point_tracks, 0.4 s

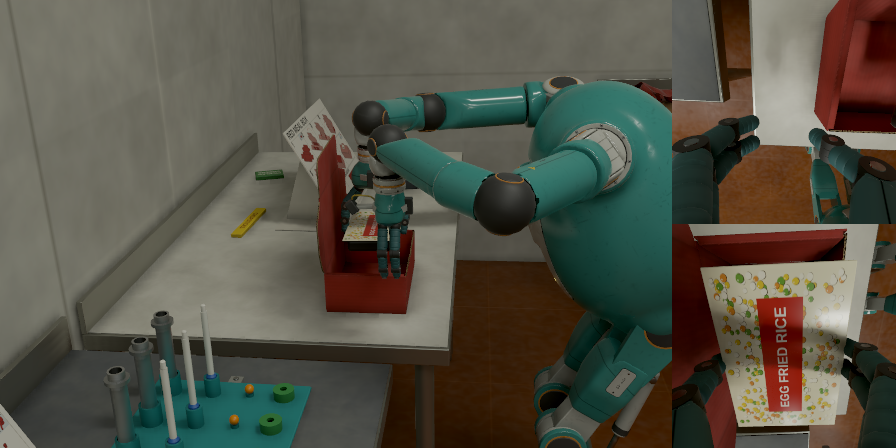R 84 3 1702, 6 93 35, 99 0 -16, 109, tips 0 -65 146, 12 61 146, -12 61 147. L 107 75 1513, 6 94 35, 17 -35 92, 49, tips 0 34 145, 12 -33 146, -12 -32 147. Base. Camera 1548, -5 -93 -35
0: (371.7, 170.8, 1.660)
1: (344.5, 224.5, 1.712)
2: (404.2, 224.3, 1.691)
3: (0.000, -0.065, 0.146)
4: (0.012, 0.061, 0.146)
5: (-0.012, 0.061, 0.147)
10: (389.1, 202.9, 1.471)
11: (393.2, 255.3, 1.545)
12: (389.3, 269.8, 1.481)
13: (0.000, 0.034, 0.145)
14: (0.012, -0.033, 0.146)
15: (-0.012, -0.032, 0.147)
base: (0.000, 0.000, 0.000)

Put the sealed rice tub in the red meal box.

0: (372.0, 201.9, 1.683)
1: (348.6, 253.9, 1.734)
2: (400.6, 254.2, 1.715)
3: (0.000, -0.050, 0.148)
4: (0.012, 0.050, 0.148)
5: (-0.012, 0.050, 0.148)
10: (389.1, 203.1, 1.470)
11: (393.2, 255.4, 1.544)
12: (389.3, 270.0, 1.480)
15: (-0.012, -0.032, 0.146)
